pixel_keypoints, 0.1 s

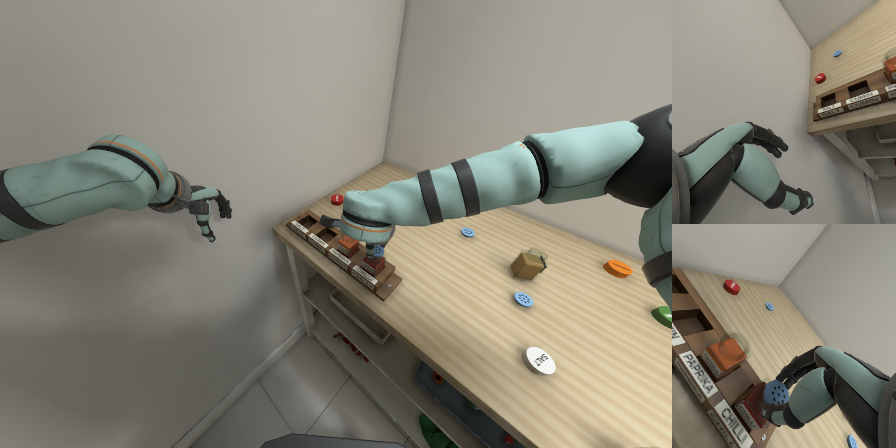R 91 56 515, 1 73 68, 56 -57 61, 30, tips 13 17 104, 18 59 105, 4 60 105. L -245 2 469, 1 73 68, -6 68 -73, 57, tips 13 -5 105, 18 -74 106, 3 -74 105. Base. Camera 495, -1 -73 -68

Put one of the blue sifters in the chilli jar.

R546474501535542509542528492t501512498i500493498m500496499 L358424500375517505390483495t500500500i500500500m500499500 B500500500
